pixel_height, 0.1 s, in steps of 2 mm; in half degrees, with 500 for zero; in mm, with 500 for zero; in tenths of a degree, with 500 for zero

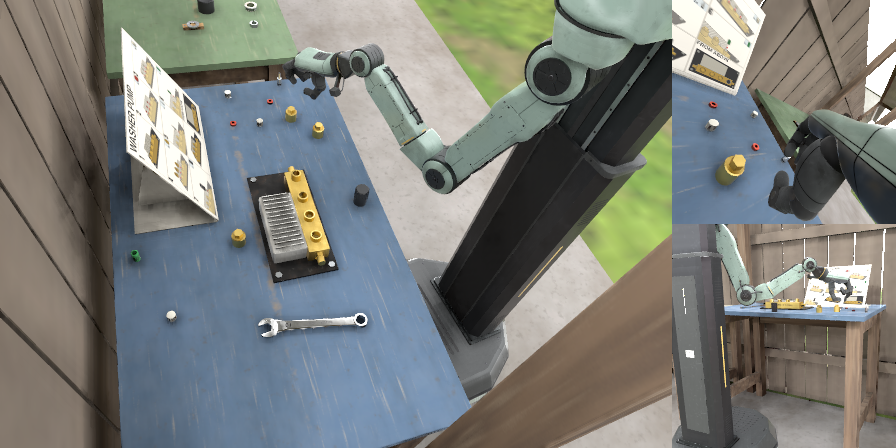R -7 899 1154, -24 94 24, -81 -32 48, 14, tips 22 33 129, 23 80 131, 8 53 89, -13 48 80. Base. Camera 1817, 9 80 60, 99 -11 0

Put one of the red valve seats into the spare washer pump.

R286085459489511492500t500499501i500500500m500500500r500500500 B500500500
